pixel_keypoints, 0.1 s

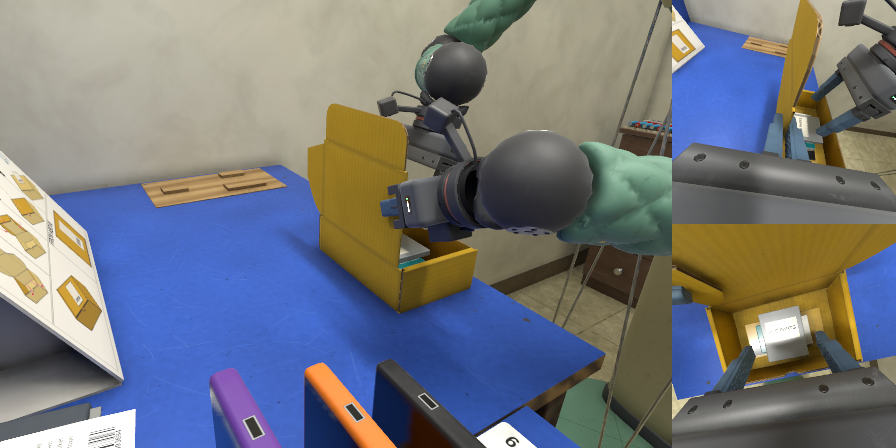R 103 -24 679, -33 92 21, -50 -36 78, 85. L 74 -22 558, -45 6 89, 88 -16 45, 6. Base. Camera 1145, 3 -92 -40

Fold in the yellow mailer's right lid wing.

R582339544577458526544441530 L622457499563472497551475502 B500500500
